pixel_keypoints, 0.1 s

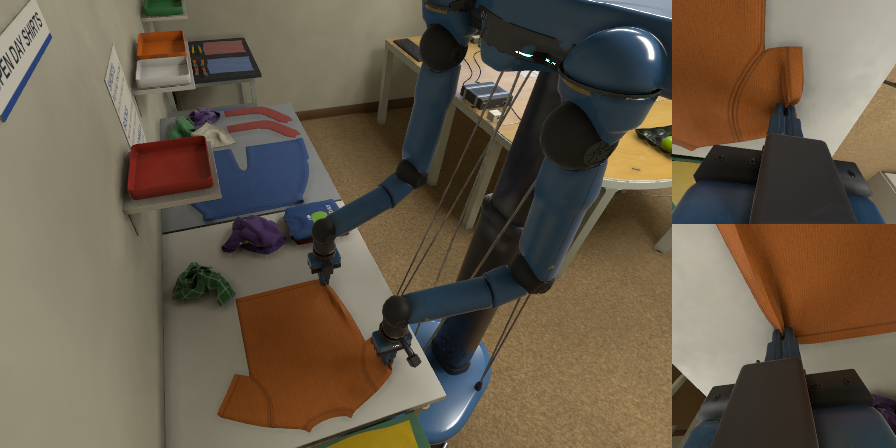R -39 183 1284, -3 73 69, -94 21 -26, 4. L 142 372 1089, -3 73 68, 95 -20 25, 4. Base. Camera 1023, 3 -73 -68

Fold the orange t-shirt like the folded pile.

R489544501495579502485582500 L558661501555695500550698502 B500500500
